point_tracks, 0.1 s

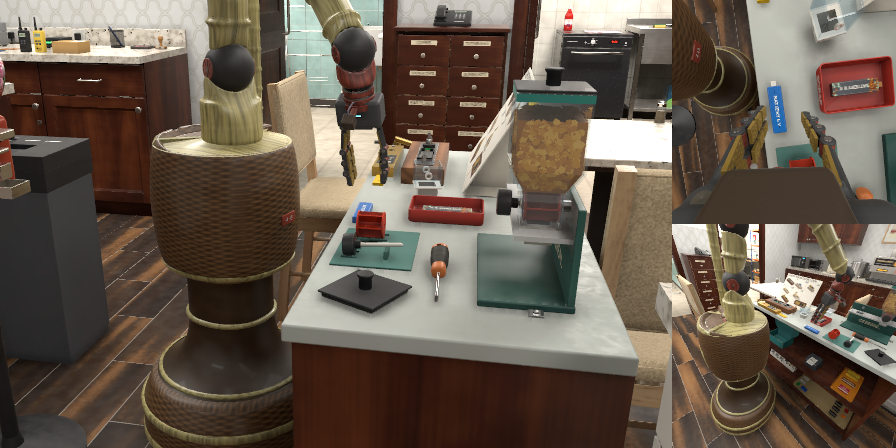R 67 -108 1459, 12 81 58, 96 5 -27, 56. Base. Camera 1241, 0 -94 -33
0: (360.9, 122.3, 1.390)
1: (349.0, 171.8, 1.469)
2: (383.7, 173.0, 1.449)
base: (0.000, 0.000, 0.000)

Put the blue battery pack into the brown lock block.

0: (358.7, 126.1, 1.385)
1: (343.4, 173.9, 1.466)
2: (378.7, 175.6, 1.453)
